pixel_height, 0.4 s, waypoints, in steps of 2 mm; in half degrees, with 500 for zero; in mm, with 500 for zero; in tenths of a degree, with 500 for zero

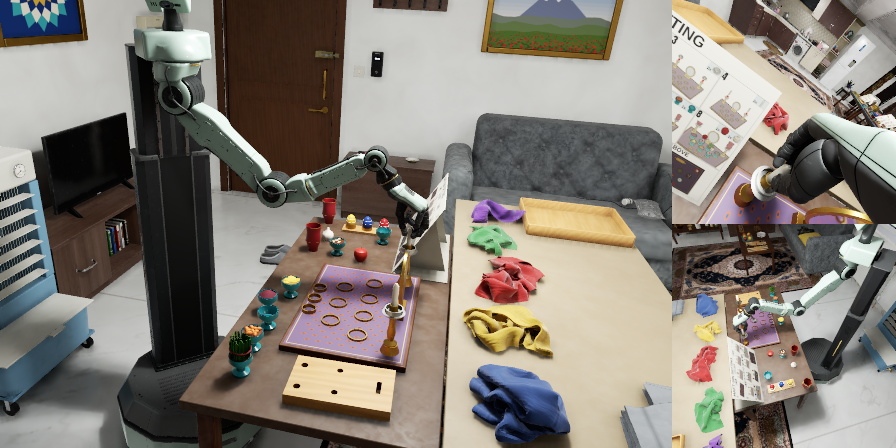R 267 657 1523, 0 100 0, 97 0 -26, 9, tips 19 40 149, 31 68 150, 8 69 150, -14 52 68. Base. Camera 1642, 2 39 92, 100 -5 0

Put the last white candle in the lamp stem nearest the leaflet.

R410227499500500500518t500491500i500512500m500512500r500498507 B500500500
